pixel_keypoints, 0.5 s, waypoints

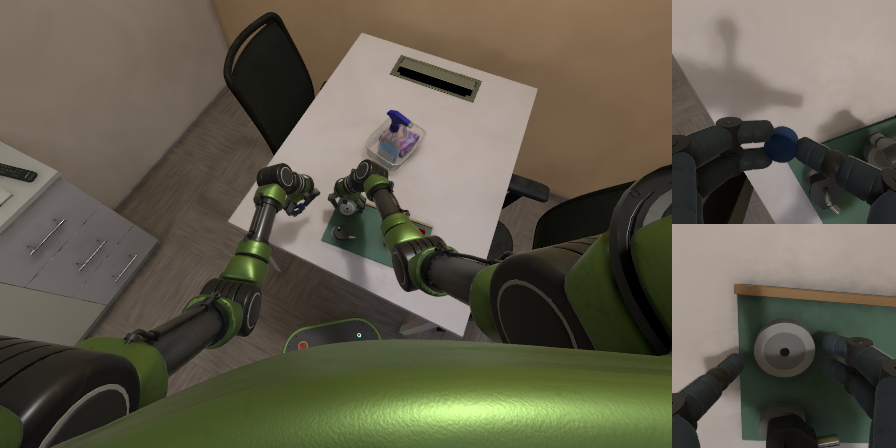R 41 -63 1069, 3 41 91, 98 18 -11, 65, tips 0 -42 145, 12 40 147, -12 40 147. L -115 -55 991, -6 44 89, 81 -51 31, 14, tips 0 16 128, 12 -16 130, -12 -15 130. Base. Camera 1743, 0 -40 -91

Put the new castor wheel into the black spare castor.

R510450514497472513522479512t500500500i500500500 L464445500468472498463476502t500495498i500507496m500505498 B500500500
